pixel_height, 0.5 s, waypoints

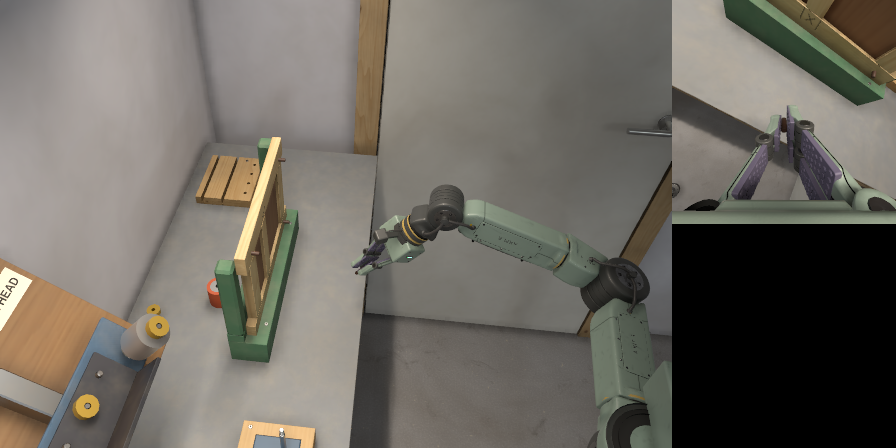R 75 952 818, -61 79 6, -31 -31 90, 6. Base. Camera 1059, 1 71 71, 100 -1 0

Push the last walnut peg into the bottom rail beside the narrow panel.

R310296102507501566494 B500500500
